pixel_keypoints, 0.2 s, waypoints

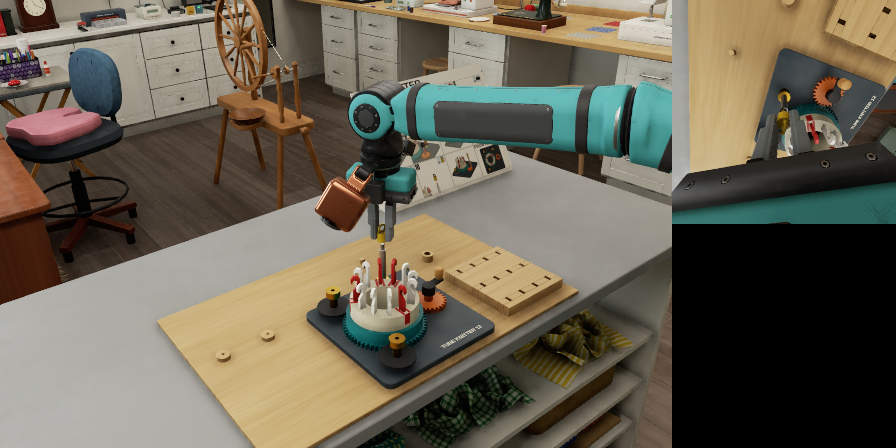R 84 15 1101, 5 88 47, 92 14 -36, 16. Camera 674, -5 -88 -46

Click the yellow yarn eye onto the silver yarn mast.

R544423501539515498550517504
